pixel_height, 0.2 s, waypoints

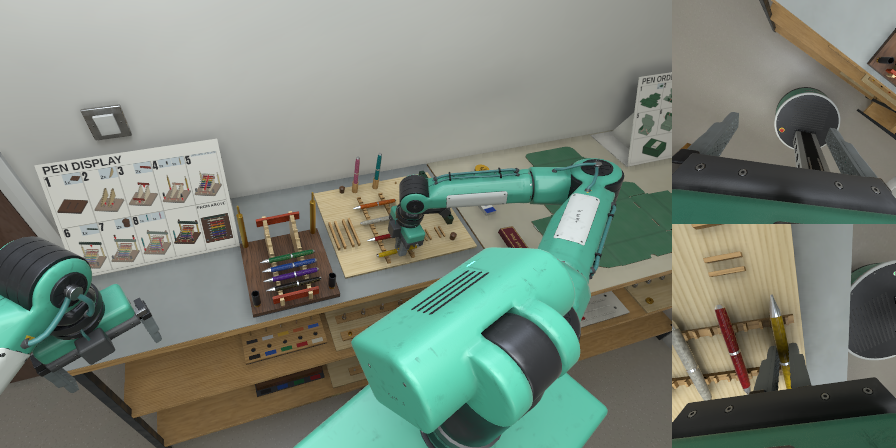R 209 873 685, 0 100 0, 32 0 -95, 13. L -303 585 246, 0 100 0, 78 0 63, 110. Camera 915, 3 75 66, 100 -4 0

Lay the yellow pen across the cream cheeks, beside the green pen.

R394243067501476501496 L113356331
